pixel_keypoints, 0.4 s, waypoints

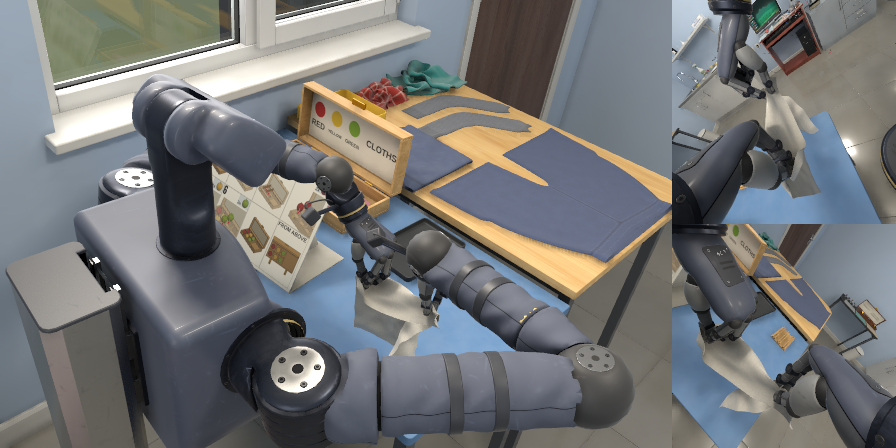R 169 145 1181, -7 80 60, 51 -49 71, 0, tips 14 36 125, 24 49 125, 6 48 126, -10 43 56, -22 42 51. L 63 111 1281, -6 79 60, -84 -37 40, 0, tips 14 -38 125, 24 -47 125, 7 -47 125, -10 -43 56, -22 -42 51. Base. Camera 1061, 7 -80 -60

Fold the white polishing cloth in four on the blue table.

R620555493606636494610626494t505536482i494482491m498483489r500500500l500500500 L552520491541588492549595492t506462480i493516492m497518489r500500500l501501501 B500500500
